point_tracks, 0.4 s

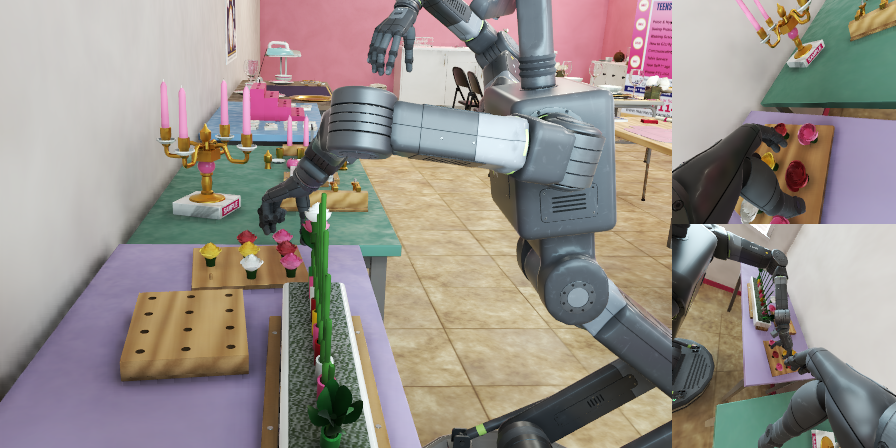R 143 -358 1548, -3 96 29, -53 23 -81, 96, tips 15 -12 123, 21 106 124, 4 106 125, -13 107 122, -28 104 102. L -102 19 1392, -7 94 32, 81 24 -54, 75, tips 15 -1 125, 24 -92 125, 6 -92 126, -9 -40 66, -22 -39 59. Base. Camera 501, 3 -96 -29
0: (399.9, 12.8, 1.513)
1: (408.2, 66.3, 1.595)
2: (385.2, 68.6, 1.501)
3: (0.015, -0.012, 0.123)
4: (0.021, 0.106, 0.124)
5: (0.004, 0.106, 0.125)
6: (-0.013, 0.107, 0.122)
7: (-0.028, 0.104, 0.102)
10: (288.3, 176.0, 1.354)
11: (303.6, 237.9, 1.367)
12: (268.2, 226.4, 1.418)
13: (0.015, -0.001, 0.125)
14: (0.024, -0.092, 0.125)
15: (0.006, -0.092, 0.126)
16: (-0.009, -0.040, 0.066)
17: (-0.022, -0.039, 0.059)
base: (0.000, 0.000, 0.000)

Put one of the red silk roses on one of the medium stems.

0: (399.9, 12.8, 1.513)
1: (408.2, 66.3, 1.596)
2: (385.1, 68.6, 1.501)
10: (288.1, 185.8, 1.358)
11: (300.5, 246.4, 1.376)
12: (271.1, 236.5, 1.419)
13: (0.015, -0.009, 0.125)
14: (0.024, -0.081, 0.125)
15: (0.006, -0.082, 0.125)
16: (-0.010, -0.040, 0.065)
17: (-0.021, -0.040, 0.059)
